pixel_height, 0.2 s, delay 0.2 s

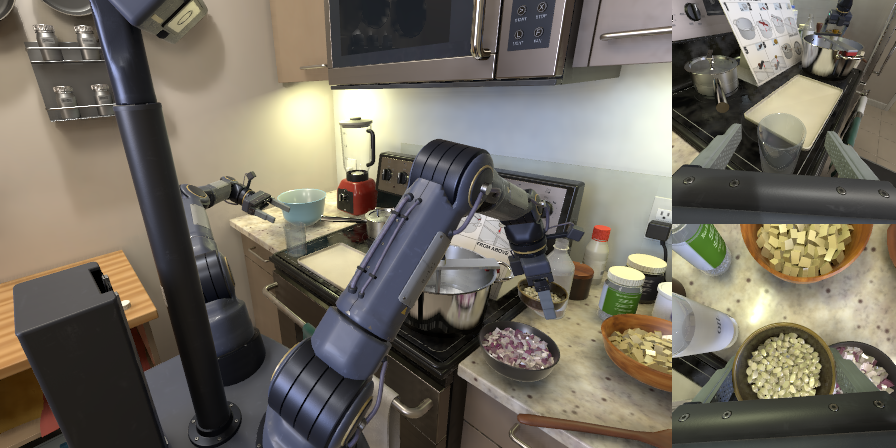R 431 473 676, 33 94 -8, -28 1 -96, 97. L -224 434 1202, 86 37 -34, -36 0 -93, 97. Base. Camera 585, -2 37 93, 100 5 0

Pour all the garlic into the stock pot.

R505271169506498512490 L279213151 B500500500
